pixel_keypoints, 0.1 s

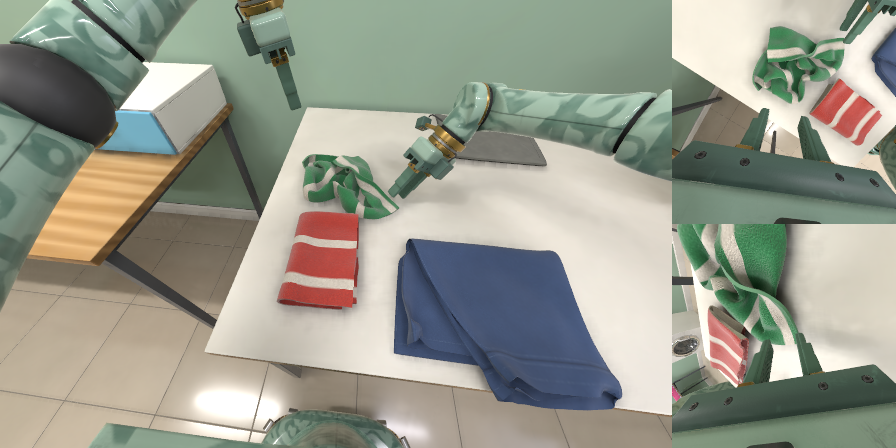R 147 -75 521, -52 64 57, 73 -2 68, 33. L -82 -239 417, 18 57 80, 27 76 -59, 42. Base. Head 6 51. Camera 407, 0 -62 -78

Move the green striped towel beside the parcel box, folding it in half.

R593386482551453504565452496 L427179499 B500500500
